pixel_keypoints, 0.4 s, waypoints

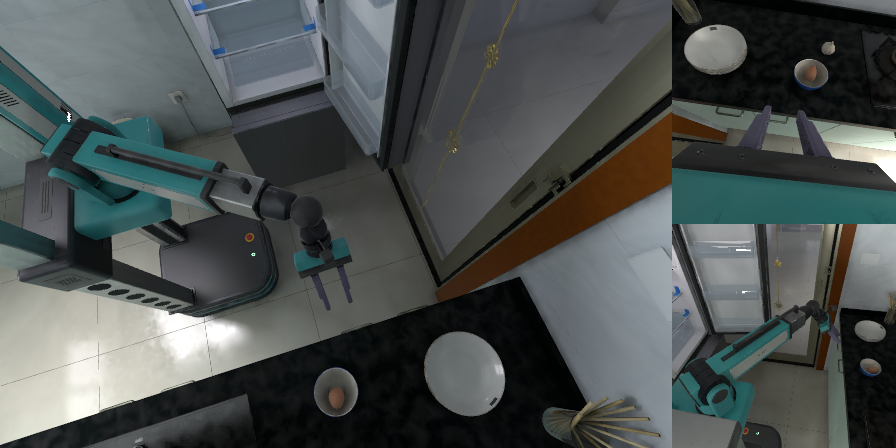R 5 198 845, 26 84 48, -95 32 -4, 48. Camera 1875, -5 -37 -93

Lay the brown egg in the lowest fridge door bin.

R493660490512708489483713490
